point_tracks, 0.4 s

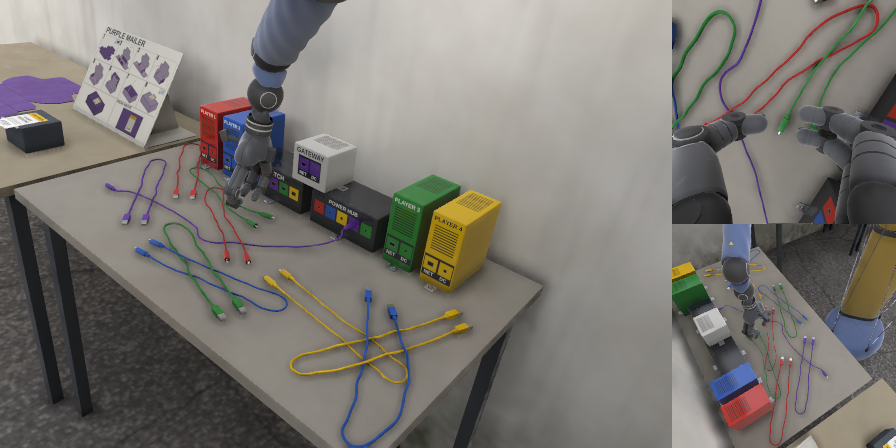R -218 -55 1285, -26 84 48, 35 -39 85, 35, tips 0 -31 158, 15 26 160, -15 26 160. Base. Camera 673, 11 -86 -50
0: (252.1, 153.9, 1.226)
1: (236.9, 203.7, 1.261)
2: (248.3, 195.5, 1.308)
3: (0.000, -0.031, 0.158)
4: (0.015, 0.026, 0.160)
5: (-0.015, 0.026, 0.160)
base: (0.000, 0.000, 0.000)

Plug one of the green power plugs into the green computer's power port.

0: (261.7, 144.3, 1.244)
1: (254.6, 194.2, 1.287)
2: (259.9, 187.5, 1.320)
3: (0.000, -0.019, 0.155)
4: (0.015, 0.017, 0.158)
5: (-0.015, 0.018, 0.157)
